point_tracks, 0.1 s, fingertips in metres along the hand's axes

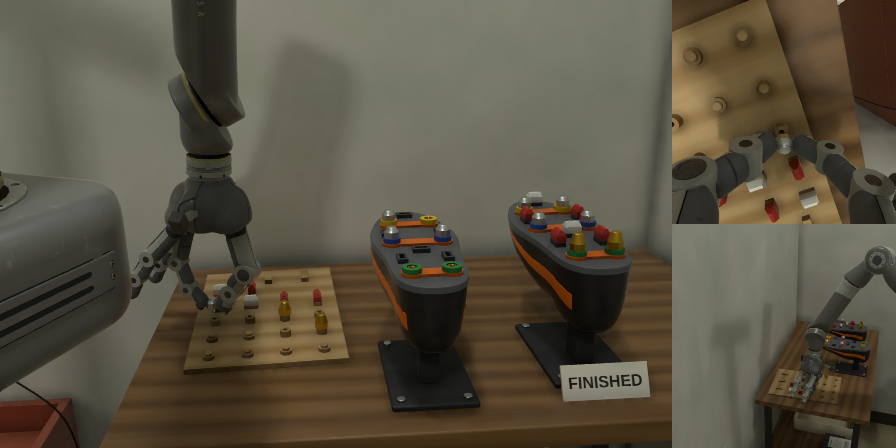R -174 101 948, -3 95 31, -95 -13 28, 13, tips 0 -19 176, 30 111 167, 0 18 178, -30 111 167. Base. Camera 427, -3 -95 -30
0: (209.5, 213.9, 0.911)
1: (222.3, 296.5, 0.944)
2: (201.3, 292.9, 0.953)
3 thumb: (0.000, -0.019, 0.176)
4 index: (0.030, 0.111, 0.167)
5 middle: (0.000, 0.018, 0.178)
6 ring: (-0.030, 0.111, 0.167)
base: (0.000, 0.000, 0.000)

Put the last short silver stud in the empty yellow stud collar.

0: (222.3, 191.5, 0.901)
1: (230.6, 275.1, 0.936)
2: (217.3, 273.4, 0.940)
3 thumb: (0.000, -0.014, 0.174)
5 middle: (0.000, 0.012, 0.176)
